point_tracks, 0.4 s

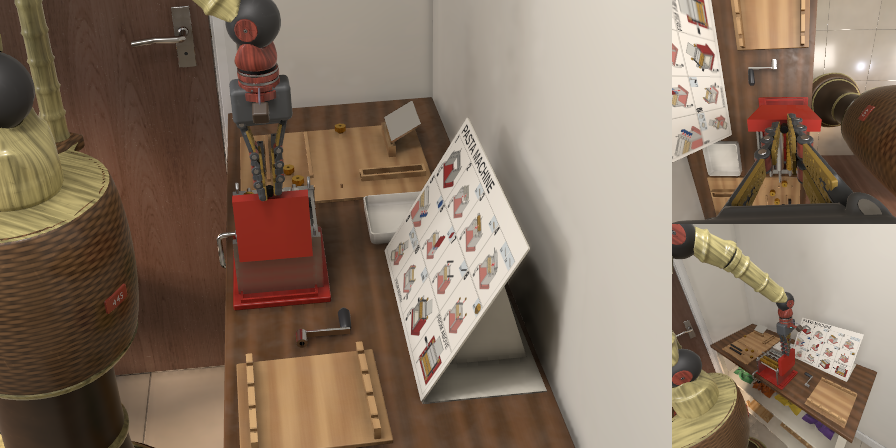R -108 -66 1620, 5 85 53, -99 11 -8, 12. Base. Camera 1026, -5 -85 -52
0: (261.7, 115.9, 1.557)
1: (278.0, 181.5, 1.622)
2: (258.6, 183.5, 1.619)
base: (0.000, 0.000, 0.000)

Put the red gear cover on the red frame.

0: (260.4, 149.7, 1.585)
1: (277.8, 211.8, 1.651)
2: (261.6, 214.1, 1.650)
